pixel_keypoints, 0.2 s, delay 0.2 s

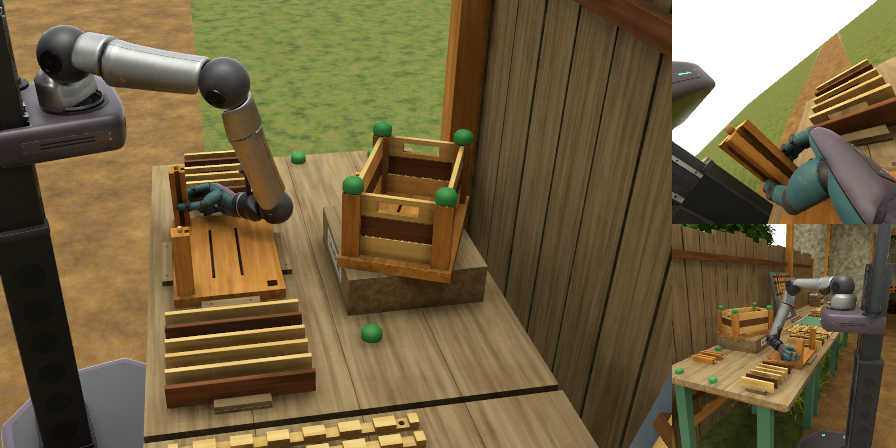R -359 -45 1849, -95 30 -7, -22 -49 84, 32, tips 24 23 124, 24 70 126, 7 70 126, -10 43 56, -22 42 51. Base. Camera 977, 1 -86 -51

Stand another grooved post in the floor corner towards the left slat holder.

R396446499348479495347457503t491491501i500508500m499509500r500497508l501498505 B500500500
